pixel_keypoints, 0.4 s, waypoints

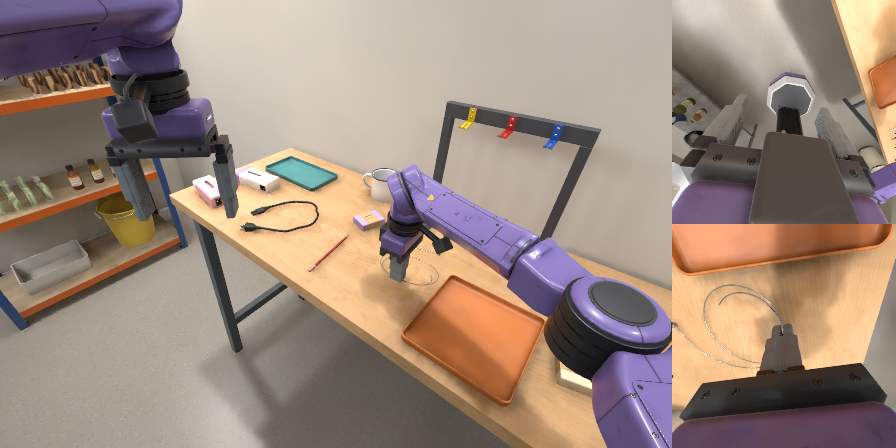R 134 108 723, 0 82 58, -62 46 -64, 2. L -182 -22 410, 0 82 57, 100 -4 5, 94. Camera 545, 0 -82 -57

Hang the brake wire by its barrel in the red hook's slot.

R534529463533593461528599470 L323324500
